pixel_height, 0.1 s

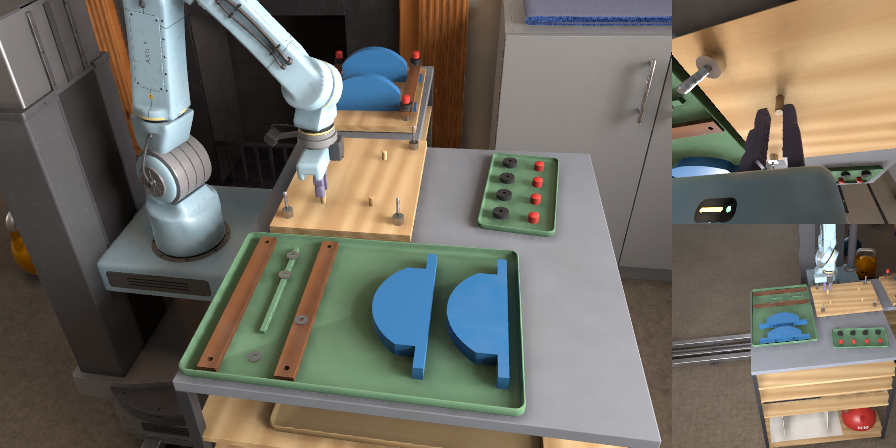R -64 600 973, 1 100 0, 20 0 98, 16. Base. Camera 654, -4 58 82, 100 6 0

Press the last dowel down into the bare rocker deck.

R321181060500500501500
